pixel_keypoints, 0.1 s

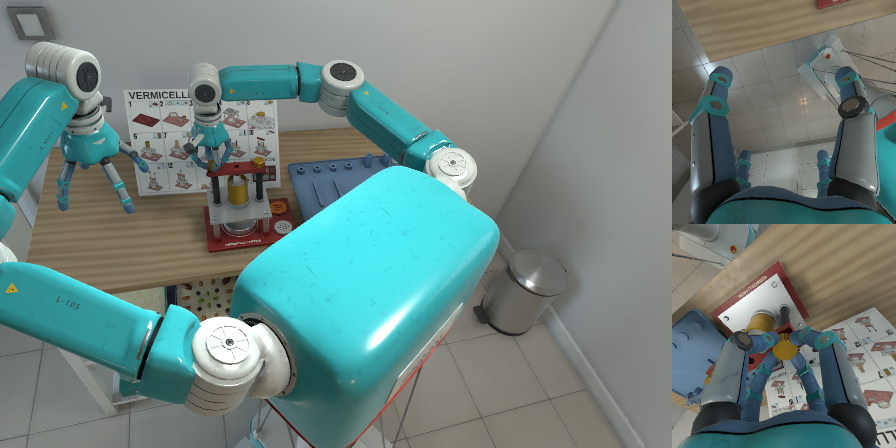R -301 -149 1082, -12 67 73, -47 -69 55, 22, tips 0 -16 123, 18 0 122, 0 19 123, -18 0 123. L -402 -68 770, -11 67 73, 67 -49 56, 126, tips 0 73 123, 73 0 123, 0 -73 123, -73 0 123. Base. Camera 973, 12 -67 -73

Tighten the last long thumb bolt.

R373346500377413503379402498t500510495i486500493m500484492r517500492 L250355500308414500228469500 B500500500
